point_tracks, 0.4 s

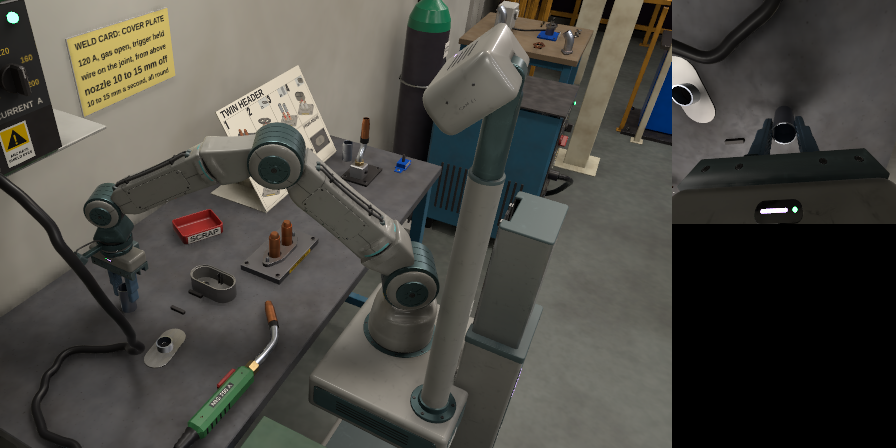R -451 147 1214, -5 82 58, -89 -31 35, 31. Base. Camera 892, 5 -81 -58
0: (115.6, 247.2, 1.145)
1: (134.1, 295.5, 1.205)
2: (116.1, 287.2, 1.223)
base: (0.000, 0.000, 0.000)

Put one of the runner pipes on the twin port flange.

0: (115.5, 240.8, 1.138)
1: (132.0, 288.8, 1.200)
2: (117.9, 282.3, 1.214)
